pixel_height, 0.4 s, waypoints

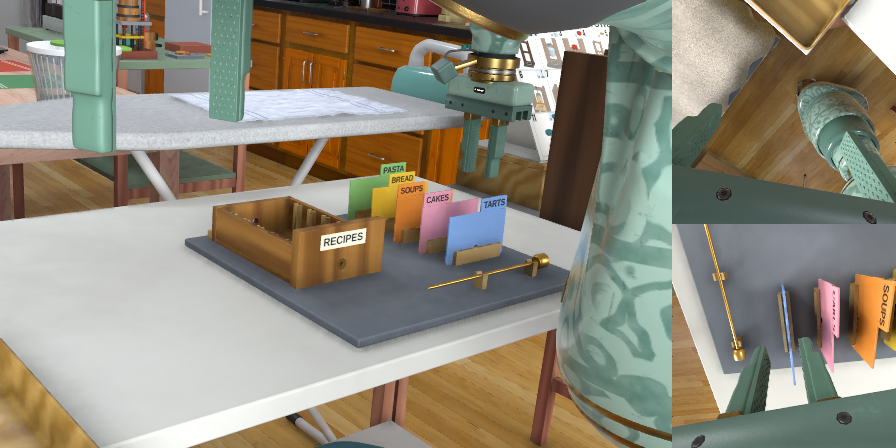R 220 256 1159, 0 100 0, -71 0 71, 28. L -87 87 474, 0 100 0, 43 0 90, 110. Base. Camera 407, 2 29 96, 100 -7 0

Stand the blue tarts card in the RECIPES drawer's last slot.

R484177132500513500500 L166111321 B500500500
